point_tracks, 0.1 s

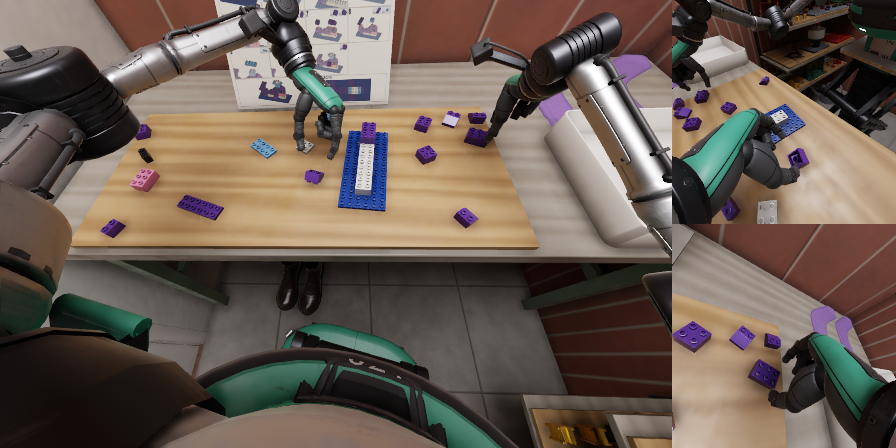R 341 -213 515, 5 48 88, 46 -79 41, 32, tips 15 14 124, 15 79 125, 6 43 74, -10 40 66, -21 39 60. L -40 -151 474, -17 83 53, -92 -32 21, 32, tips 15 -14 124, 15 -79 126, 7 -44 74, -10 -41 65, -21 -39 59. Base. Camera 421, -4 -49 -87
0: (528.4, 67.1, 0.410)
1: (489.2, 133.0, 0.504)
2: (493.7, 118.1, 0.526)
3: (0.015, 0.014, 0.124)
4: (0.015, 0.079, 0.125)
5: (0.006, 0.043, 0.074)
6: (-0.010, 0.040, 0.066)
7: (-0.021, 0.039, 0.060)
10: (323.9, 78.5, 0.411)
11: (303.5, 144.4, 0.480)
12: (327.1, 151.0, 0.469)
13: (0.015, -0.014, 0.124)
14: (0.015, -0.079, 0.126)
15: (0.007, -0.044, 0.074)
16: (-0.010, -0.041, 0.065)
17: (-0.021, -0.039, 0.059)
base: (0.000, 0.000, 0.000)

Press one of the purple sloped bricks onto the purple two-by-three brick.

0: (528.4, 67.1, 0.410)
1: (489.3, 132.9, 0.504)
2: (493.7, 118.1, 0.525)
3: (0.015, 0.015, 0.124)
5: (0.006, 0.044, 0.074)
6: (-0.010, 0.040, 0.065)
10: (321.8, 77.2, 0.402)
11: (303.1, 143.9, 0.476)
12: (327.1, 150.5, 0.465)
17: (-0.022, -0.039, 0.059)
